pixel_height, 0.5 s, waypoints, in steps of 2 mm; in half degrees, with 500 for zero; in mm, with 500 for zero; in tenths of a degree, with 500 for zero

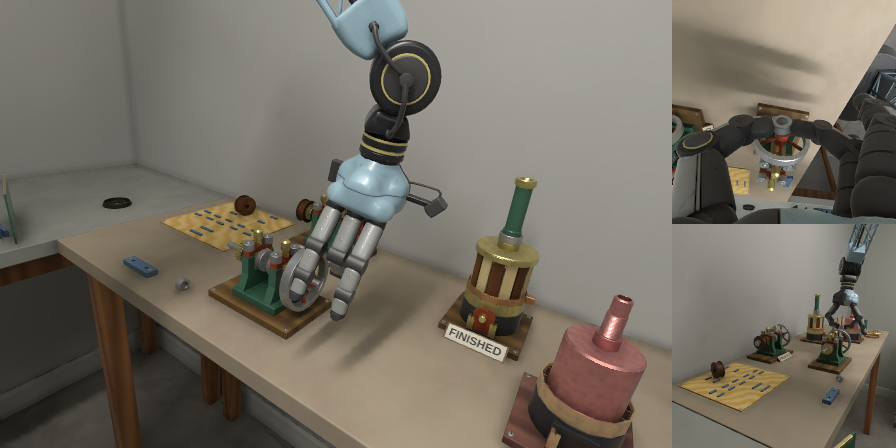R 45 267 515, -13 99 9, -44 2 -90, 17, tips 0 -23 158, 30 94 176, 0 17 159, -30 99 175. Base. Camera 1253, 3 36 93, 100 -9 0

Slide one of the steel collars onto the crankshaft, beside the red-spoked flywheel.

R328288470499516503485t500505498i500500500m500494498r500500500 B500500500
